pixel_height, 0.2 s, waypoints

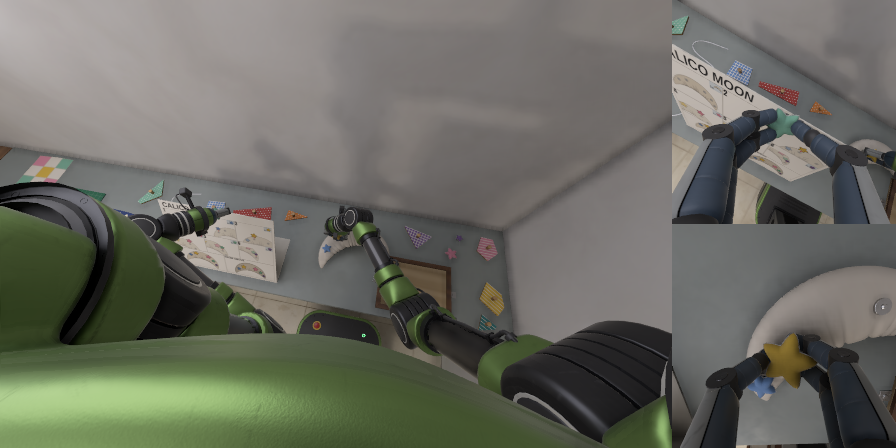R 6 918 389, 2 99 10, 99 0 -16, 1, tips 0 -12 145, 12 10 147, -12 3 146. L -363 653 351, -4 81 59, 97 -11 22, 14, tips 0 16 145, 12 -15 147, -12 -15 146. Base. Head 11 64. Camera 985, 0 90 44, 100 0 0

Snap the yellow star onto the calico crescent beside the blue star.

R337234062500503500499t500505500i500496500m500502501 L216213332500500500486t500486494i500512495m500512495 B500500500
